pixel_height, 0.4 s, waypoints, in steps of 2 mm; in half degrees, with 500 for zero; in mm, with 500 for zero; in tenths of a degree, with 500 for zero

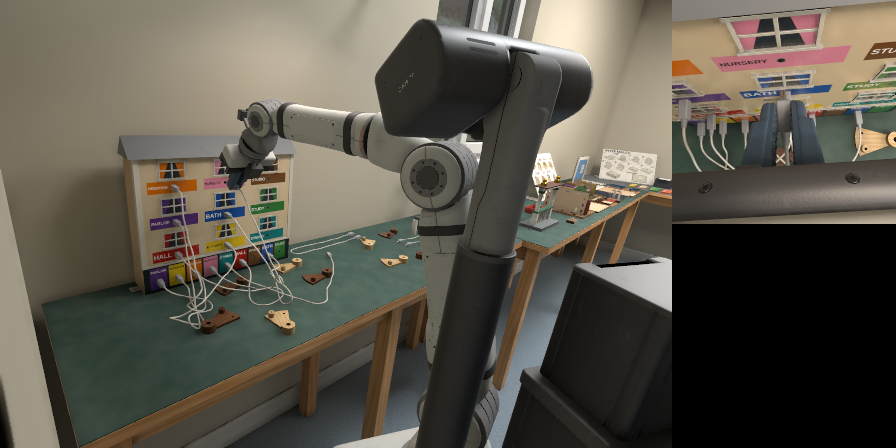R -230 215 878, -44 75 49, 74 0 67, 11. Base. Camera 1246, 3 32 95, 100 -9 0

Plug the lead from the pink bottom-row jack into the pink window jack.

R231181516500501501490 B499500500
